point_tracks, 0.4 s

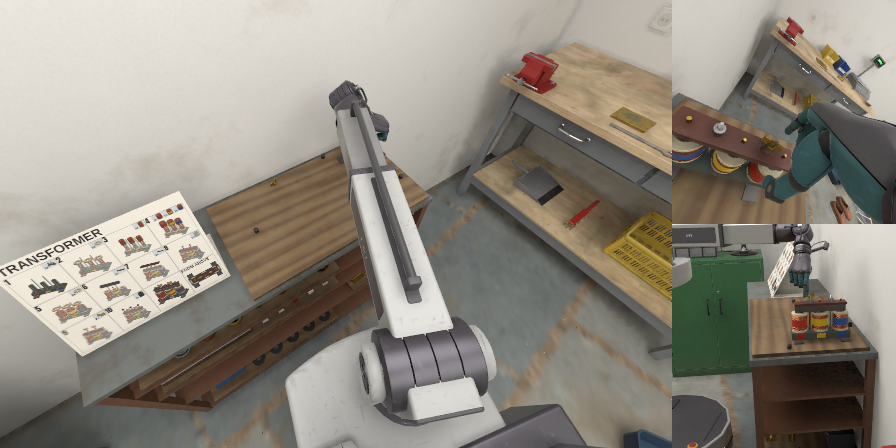R 128 -285 983, 2 54 84, 94 -30 17, 43, tips 15 5 121, 15 90 121, 7 36 87, -8 31 78, -18 32 70. Base. Camera 837, 0 -57 -82
0: (375.5, 109.7, 0.882)
1: (363.6, 142.5, 0.977)
2: (380.5, 137.9, 0.988)
3: (0.015, 0.005, 0.121)
4: (0.015, 0.090, 0.121)
5: (0.007, 0.036, 0.087)
6: (-0.008, 0.031, 0.078)
7: (-0.018, 0.032, 0.070)
base: (0.000, 0.000, 0.000)

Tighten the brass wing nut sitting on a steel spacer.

0: (368.8, 111.5, 0.877)
1: (361.8, 144.1, 0.977)
2: (377.8, 136.5, 0.984)
3: (0.015, 0.006, 0.121)
4: (0.015, 0.090, 0.122)
6: (-0.008, 0.031, 0.077)
7: (-0.018, 0.032, 0.071)
